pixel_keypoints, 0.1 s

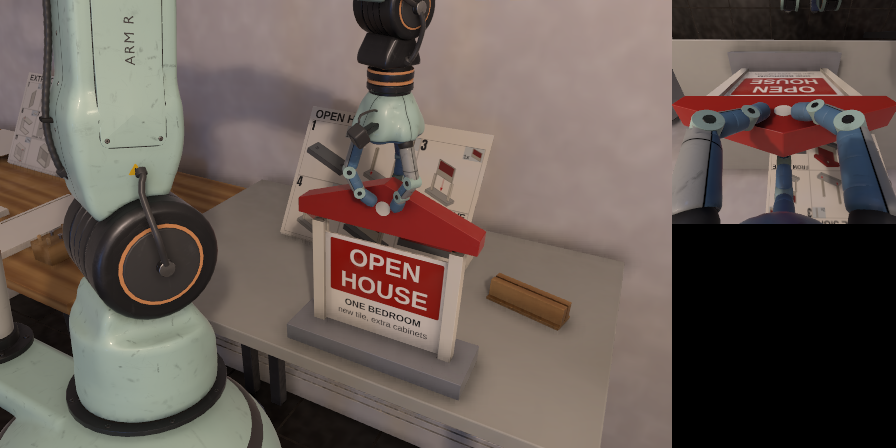R 69 -38 756, 0 89 46, -52 -39 76, 35, tips 0 -25 145, 18 7 144, -28 16 146. Base. Camera 595, 0 -89 -46

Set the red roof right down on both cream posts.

R551339503556472510540456495t500504499i492501498m513493496 B500500500
